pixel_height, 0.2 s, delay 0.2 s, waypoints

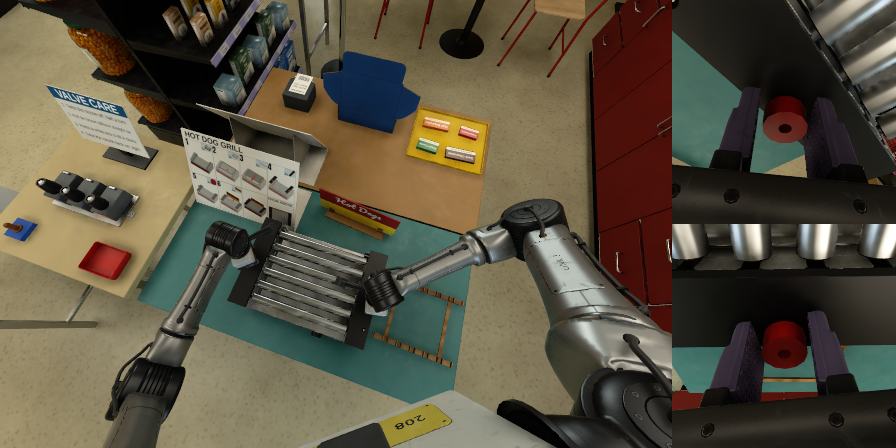R 107 772 70, 0 100 0, 15 0 99, 36. L -261 770 193, 1 100 0, 39 0 -92, 36. Base. Head -17 69. Camera 943, 0 93 36, 100 0 0

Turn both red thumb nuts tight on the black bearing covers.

R372297171500483500464 L249255173500483500464 B500500500 E498499
